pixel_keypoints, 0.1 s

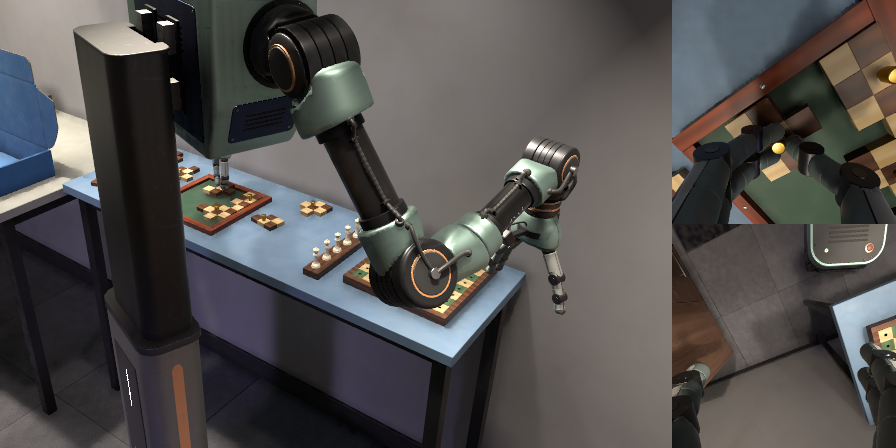R 333 106 1216, -3 87 49, -57 -42 71, 126, tips 0 -75 146, 12 74 147, -12 74 147. L -321 -119 1960, -8 85 52, 30 52 -80, 1, tips 0 9 146, 12 -8 147, -12 -10 147. Base. Camera 919, 3 -87 -49

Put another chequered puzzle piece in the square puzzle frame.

R699500500721619500657560500 L386381502387440503386436500t500496499i500502500m500505498 B500500500
